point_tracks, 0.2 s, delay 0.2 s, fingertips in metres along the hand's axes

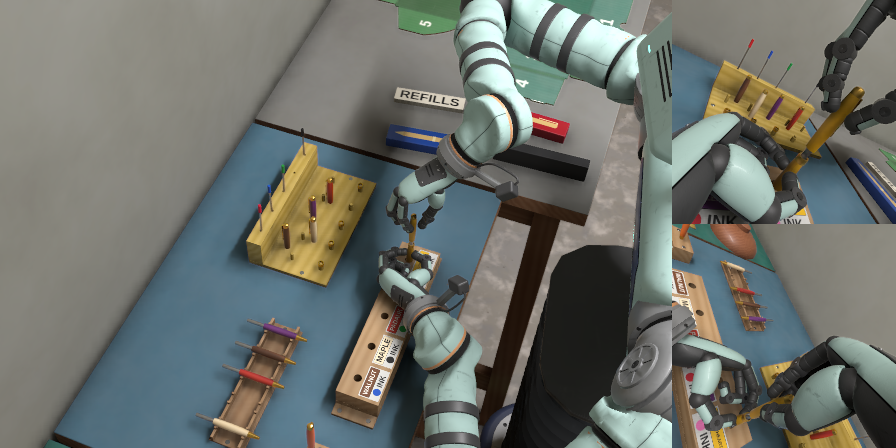R 112 -1 1284, -3 63 78, -98 12 -14, 8, tips 13 28 105, 17 47 105, 3 50 106. L 112 41 1350, 31 -59 75, 95 18 -26, 0, tips 15 -30 90, 16 -48 92, 6 -37 54. Base. Camera 1999, 0 -62 -78
0: (422.3, 165.6, 1.191)
1: (422.8, 221.4, 1.286)
2: (403.9, 223.8, 1.282)
3 thumb: (0.013, 0.028, 0.105)
4 index: (0.017, 0.047, 0.105)
5 middle: (0.003, 0.050, 0.106)
10: (388.1, 302.5, 1.260)
11: (416.0, 251.7, 1.347)
12: (403.1, 249.2, 1.352)
13 thumb: (0.015, -0.030, 0.090)
14 index: (0.016, -0.048, 0.092)
15 middle: (0.006, -0.037, 0.054)
base: (0.000, 0.000, 0.000)

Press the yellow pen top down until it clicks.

0: (422.4, 164.4, 1.189)
1: (426.2, 220.0, 1.285)
2: (400.6, 223.2, 1.280)
3 thumb: (0.013, 0.024, 0.105)
4 index: (0.017, 0.055, 0.105)
5 middle: (0.003, 0.055, 0.106)
10: (388.2, 302.5, 1.260)
11: (416.0, 251.7, 1.347)
12: (403.1, 249.2, 1.352)
13 thumb: (0.016, -0.033, 0.089)
14 index: (0.017, -0.044, 0.090)
